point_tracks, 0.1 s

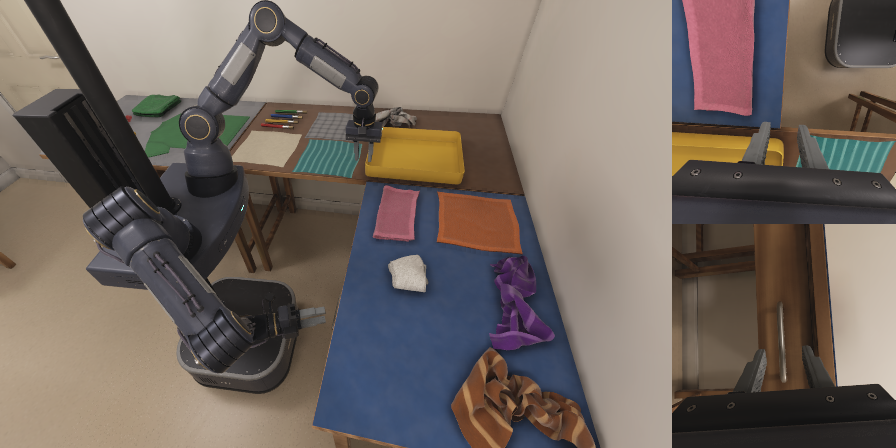R -44 271 940, 98 -14 16, 2 -70 -71, 44. L 93 -227 1074, 4 69 72, -98 -13 18, 33. Base. Camera 1589, -5 -69 -72
0: (279.5, 322.2, 0.921)
1: (320.4, 319.8, 0.963)
2: (320.1, 309.1, 0.918)
10: (363.2, 123.3, 0.988)
11: (354.7, 155.1, 1.079)
12: (370.3, 156.6, 1.069)
base: (0.000, 0.000, 0.000)

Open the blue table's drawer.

0: (287.0, 320.4, 0.927)
1: (327.3, 317.9, 0.968)
2: (327.4, 307.7, 0.924)
10: (363.2, 123.3, 0.988)
11: (354.7, 155.1, 1.079)
12: (370.3, 156.6, 1.070)
